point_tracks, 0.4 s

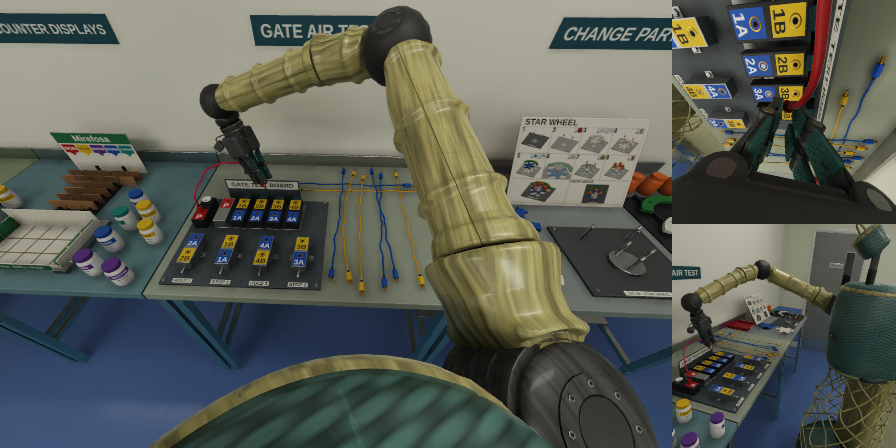R -235 -149 842, 33 74 59, 38 -67 63, 15. Base. Head -30 46. Camera 671, 0 -69 -72
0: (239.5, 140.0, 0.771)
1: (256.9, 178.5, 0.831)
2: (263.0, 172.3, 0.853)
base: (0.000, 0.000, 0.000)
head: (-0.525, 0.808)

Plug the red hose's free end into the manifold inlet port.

0: (226.8, 136.4, 0.757)
1: (238.5, 174.3, 0.833)
2: (243.0, 171.0, 0.845)
base: (0.000, 0.000, -0.001)
head: (-0.523, 0.807)
